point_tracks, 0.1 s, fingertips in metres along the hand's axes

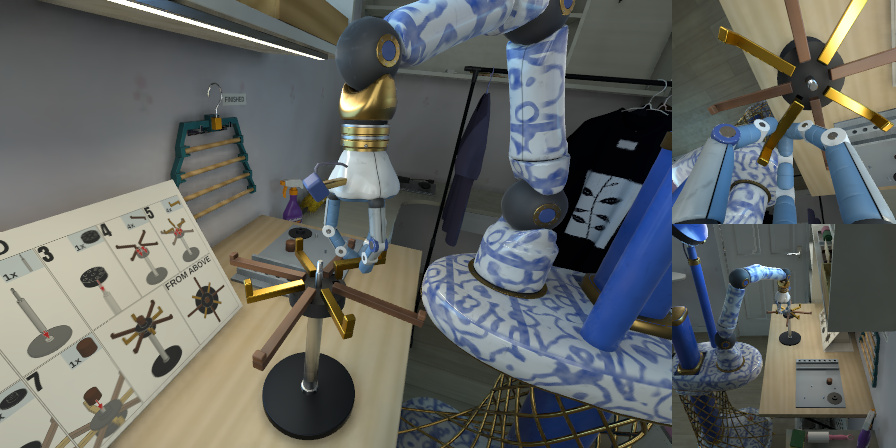R 34 47 431, -1 94 33, -35 -31 88, 8, tips 0 -17 146, 6 7 143, -8 7 143. Base. Camera 1316, 9 -91 -41
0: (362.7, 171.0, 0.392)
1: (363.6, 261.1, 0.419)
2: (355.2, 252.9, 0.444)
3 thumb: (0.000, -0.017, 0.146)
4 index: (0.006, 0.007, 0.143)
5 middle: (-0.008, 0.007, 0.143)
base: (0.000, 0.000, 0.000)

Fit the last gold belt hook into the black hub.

0: (360.3, 173.3, 0.397)
1: (360.8, 260.9, 0.428)
2: (354.2, 255.3, 0.445)
3 thumb: (0.000, -0.008, 0.142)
4 index: (0.003, 0.002, 0.141)
5 middle: (-0.005, 0.003, 0.141)
